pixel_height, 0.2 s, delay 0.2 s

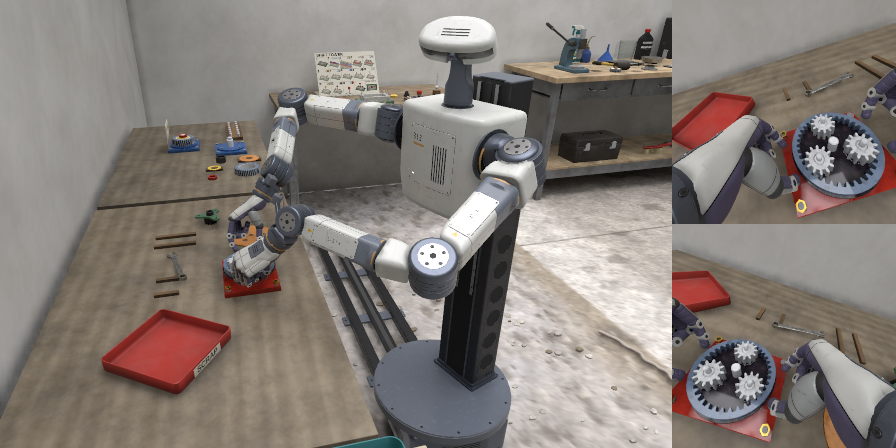R -250 651 1213, 9 93 -37, -99 3 -15, 29, tips 15 16 124, 15 77 125, 6 44 75, -10 40 66, -21 39 59. L -213 658 1062, -9 93 37, 95 -4 32, 29, tips 15 -16 125, 15 -77 125, 6 -44 74, -10 -40 66, -22 -39 60. Base. Camera 705, 0 44 90, 100 1 0

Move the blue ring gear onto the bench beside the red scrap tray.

R245247047500500500499t500500500i500500500m500500500r500500500l500500500 L251276047500500500499t500500500i502499500m499503499r500502499l501502500 B500500500
